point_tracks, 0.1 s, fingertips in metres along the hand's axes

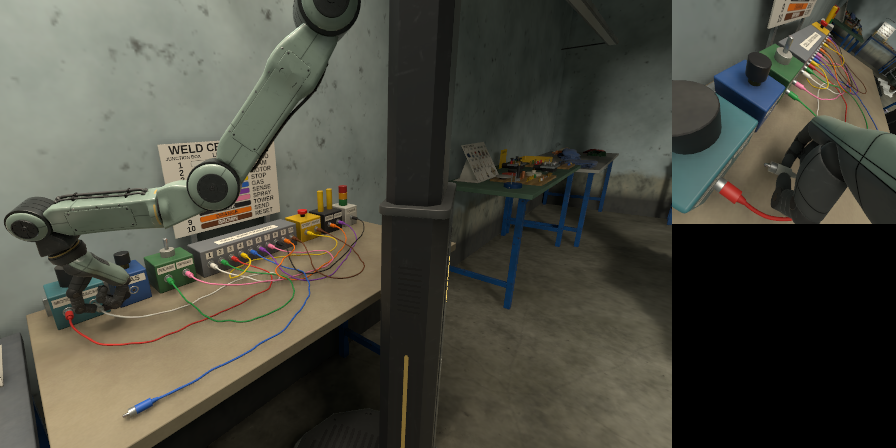R -558 211 763, -21 97 16, 68 3 73, 1, tips 22 41 128, 25 68 130, 8 54 76, -14 51 68. Base. Camera 458, -3 -95 -30
0: (104.0, 264.1, 0.744)
1: (93.7, 312.8, 0.755)
2: (104.6, 311.3, 0.771)
3 thumb: (0.022, 0.041, 0.128)
4 index: (0.025, 0.068, 0.130)
5 middle: (0.008, 0.054, 0.076)
6 ring: (-0.014, 0.051, 0.068)
base: (0.000, 0.000, 0.000)

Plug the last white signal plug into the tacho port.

0: (104.1, 267.0, 0.752)
1: (93.1, 314.0, 0.767)
2: (103.4, 313.2, 0.779)
3 thumb: (0.025, 0.056, 0.120)
4 index: (0.028, 0.053, 0.122)
6 ring: (-0.014, 0.050, 0.068)
